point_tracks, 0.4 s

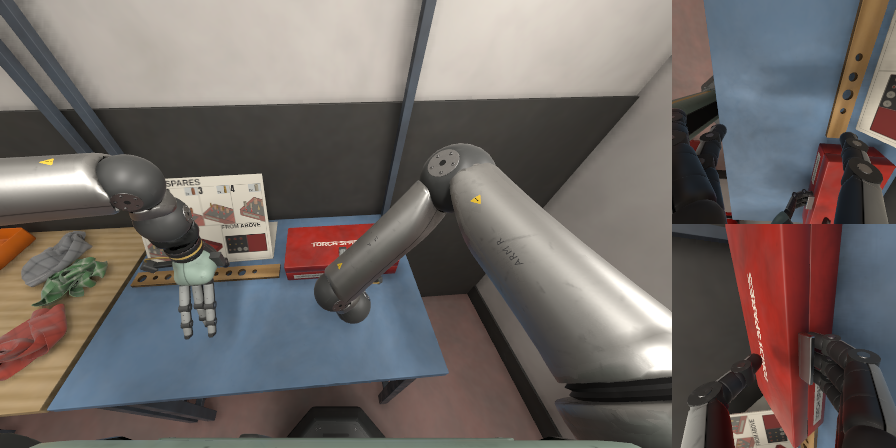R 19 123 706, -7 -21 98, 5 98 21, 49, tips 0 -35 145, 23 32 147, 0 32 147, -23 32 147. L -283 155 531, -1 70 71, -9 -71 70, 126, tips 0 76 145, 23 -102 129, 0 -74 146, -23 -102 129. Base. Head 0 45. Camera 669, 0 -70 -71
0: (345.5, 279.1, 0.589)
1: (340.7, 251.6, 0.699)
2: (341.6, 272.2, 0.713)
3: (0.000, -0.035, 0.145)
4: (0.023, 0.032, 0.147)
5: (0.000, 0.032, 0.147)
6: (-0.023, 0.032, 0.147)
10: (193.4, 258.5, 0.446)
11: (223.6, 262.5, 0.582)
12: (205.8, 319.4, 0.480)
13: (0.000, 0.076, 0.145)
14: (0.023, -0.102, 0.129)
15: (0.000, -0.074, 0.146)
16: (-0.023, -0.102, 0.129)
base: (0.000, 0.000, 0.000)
head: (0.000, 0.785)

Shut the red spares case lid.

0: (345.4, 279.5, 0.591)
1: (340.6, 252.0, 0.701)
2: (341.6, 272.9, 0.715)
4: (0.023, 0.032, 0.146)
5: (0.000, 0.033, 0.147)
6: (-0.023, 0.033, 0.147)
10: (193.1, 258.6, 0.445)
11: (223.4, 262.6, 0.582)
12: (205.6, 319.6, 0.480)
16: (-0.023, -0.103, 0.129)
